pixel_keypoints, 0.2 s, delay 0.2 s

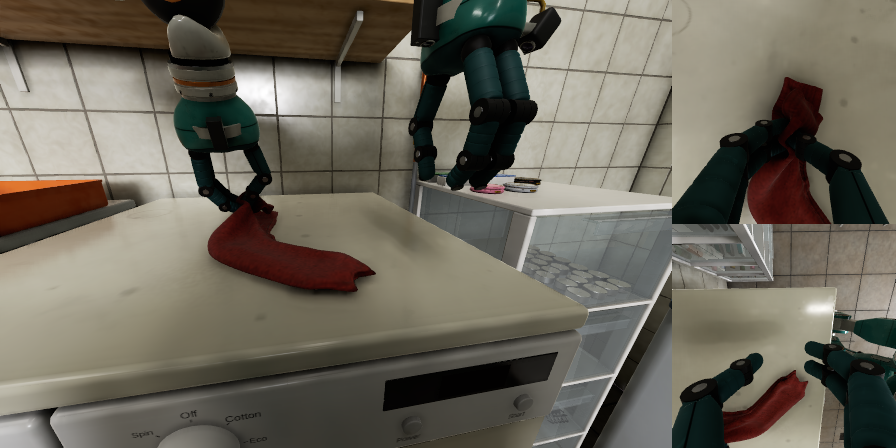R 110 -56 223, 1 95 31, 20 30 -93, 45, tips 0 -32 146, 12 31 147, -12 30 146. L -147 -35 344, -7 73 68, 94 -19 29, 0, tips 0 9 145, 12 -3 147, -12 -3 146. Base. Head -10 18. Camera 120, 0 -95 -31

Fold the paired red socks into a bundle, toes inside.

R629195500590413492631419511t500500500i500499500m500500500 L387360536415472529401475531t500474484i500524486m500519489
